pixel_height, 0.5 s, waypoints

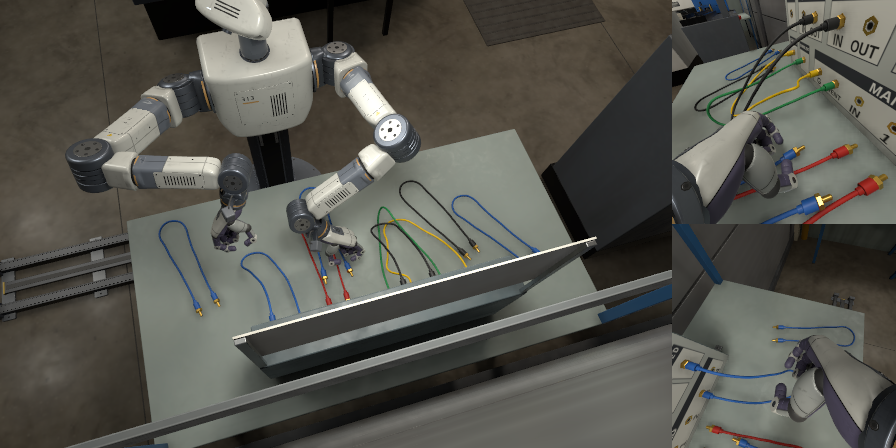R -207 1136 415, 45 81 -36, -89 41 -19, 14, tips 17 26 107, 17 68 108, 6 43 74, -10 40 66, -21 39 59. L 61 1318 438, 12 89 -44, -97 0 -25, 15, tips 17 -26 106, 17 -68 108, 7 -44 74, -10 -40 66, -22 -39 60. Base. Camera 1350, 2 92 39, 100 -2 0

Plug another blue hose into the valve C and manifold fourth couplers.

R242247214500500500499t500499500i499500500m500500500r500500500l500500500 L349266004500479501500t500501500i501500500m500500500r500500500l500500500 B500500500
